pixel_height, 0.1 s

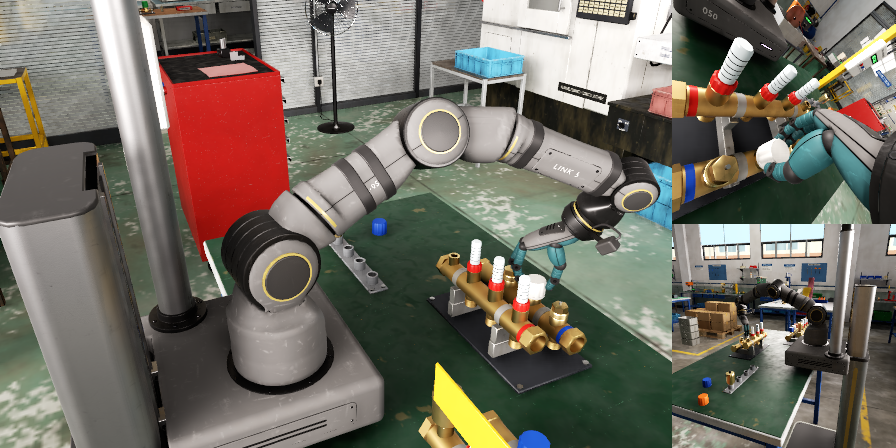R 312 516 769, 0 100 0, -87 0 49, 28, tips 13 17 104, 21 58 106, 5 57 105. Base. Camera 620, -2 46 89, 100 4 0

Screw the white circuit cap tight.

R534280104500540500484t502526493i498486496m499489496 B500500500
